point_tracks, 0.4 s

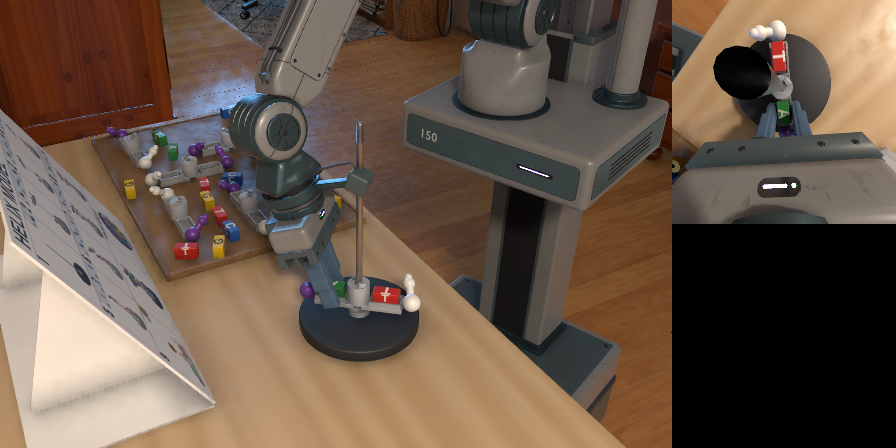R -4 82 906, 32 84 44, -25 52 -82, 22. Camera 598, -1 -84 -54
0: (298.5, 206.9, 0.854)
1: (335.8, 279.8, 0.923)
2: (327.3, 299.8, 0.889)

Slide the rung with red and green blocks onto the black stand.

0: (304.2, 202.2, 0.868)
1: (336.7, 283.5, 0.922)
2: (329.2, 292.2, 0.907)
